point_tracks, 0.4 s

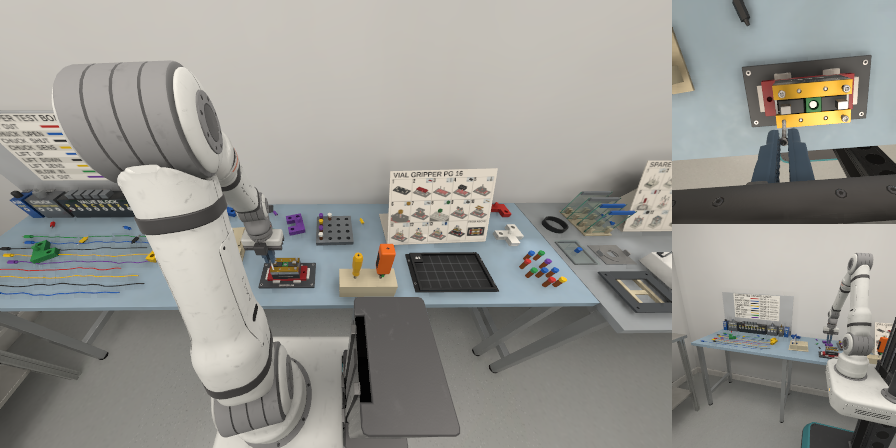R -216 114 732, -1 70 71, 100 0 1, 8. Base. Head -90 46. Camera 738, 0 -70 -72
0: (260.6, 233.3, 0.647)
1: (264.7, 257.9, 0.732)
2: (273.3, 257.8, 0.733)
base: (0.000, 0.000, 0.000)
head: (-1.571, 0.800)

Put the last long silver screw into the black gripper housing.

0: (261.8, 236.7, 0.658)
1: (267.0, 260.6, 0.743)
2: (273.0, 260.5, 0.743)
head: (-1.569, 0.800)
